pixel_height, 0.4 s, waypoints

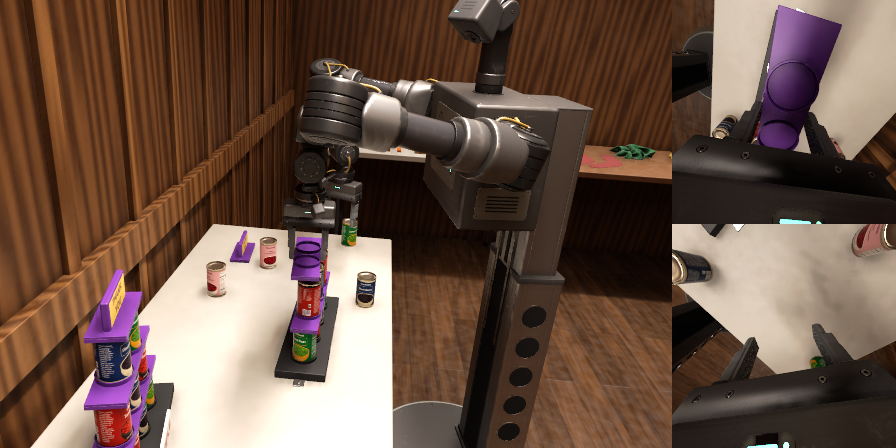R 43 583 1490, 0 100 0, -87 0 49, 76. L -35 517 1107, 0 100 0, -100 0 0, 58. Base. Camera 750, 2 37 93, 100 -6 0

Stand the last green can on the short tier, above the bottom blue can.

R344215143500497500500 L313253219501511500490 B500500500
